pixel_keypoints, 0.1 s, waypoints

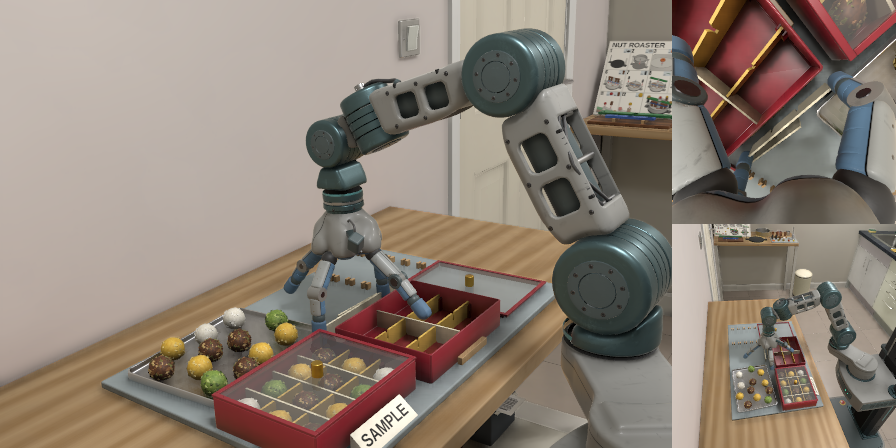R 26 130 1143, 9 96 27, -79 -10 60, 160, tips 0 -126 136, 83 0 157, 0 124 137, -83 0 157. Base. Camera 520, -5 -95 -30

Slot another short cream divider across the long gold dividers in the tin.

R508484491564609494471585490t500499499i487500502m500502498r514500503 B500500500
